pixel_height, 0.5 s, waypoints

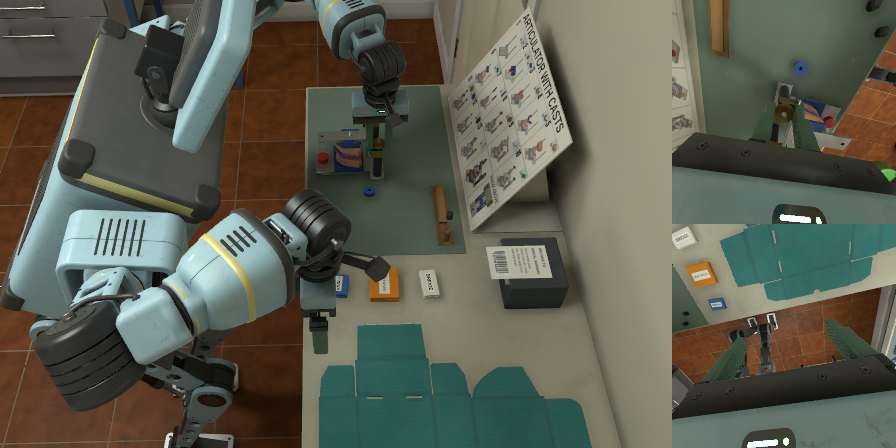R -36 928 582, 0 100 0, 2 0 -100, 110. L 76 1092 1107, 1 100 0, -100 1 -5, 25. Base. Camera 1206, -1 78 63, 100 1 0

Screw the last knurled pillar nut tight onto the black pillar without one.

R320311278 L377140115501536501475 B500500500
